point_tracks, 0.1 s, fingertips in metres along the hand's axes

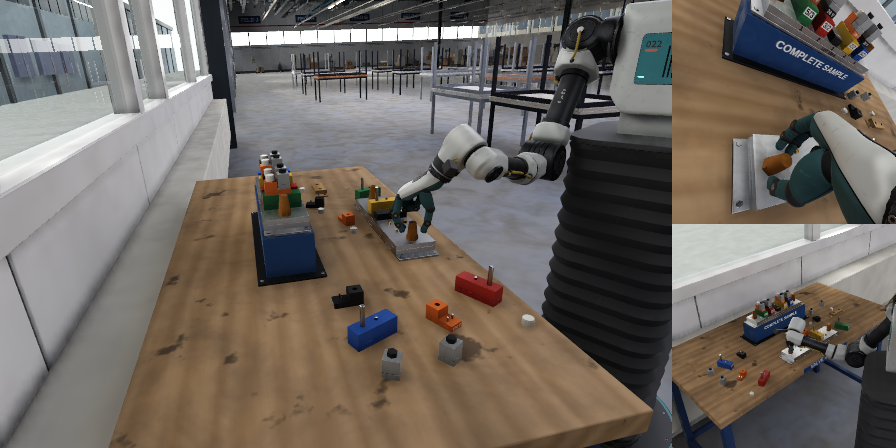R 184 7 995, 5 93 37, -94 -8 32, 35, tips 15 21 124, 24 71 125, 6 72 125, -10 41 63, -21 39 56. Base. Camera 1327, -4 -93 -37
0: (412.9, 177.1, 0.950)
1: (423.4, 226.7, 0.986)
2: (400.4, 224.8, 1.004)
3 thumb: (0.015, 0.021, 0.124)
4 index: (0.024, 0.071, 0.125)
5 middle: (0.006, 0.072, 0.125)
6 ring: (-0.010, 0.041, 0.063)
7 little: (-0.021, 0.039, 0.056)
base: (0.000, 0.000, 0.000)

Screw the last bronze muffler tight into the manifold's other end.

0: (412.3, 177.2, 0.950)
1: (422.3, 224.5, 0.998)
2: (400.3, 226.8, 0.991)
3 thumb: (0.015, 0.022, 0.124)
5 middle: (0.006, 0.071, 0.125)
6 ring: (-0.010, 0.041, 0.065)
7 little: (-0.021, 0.038, 0.058)
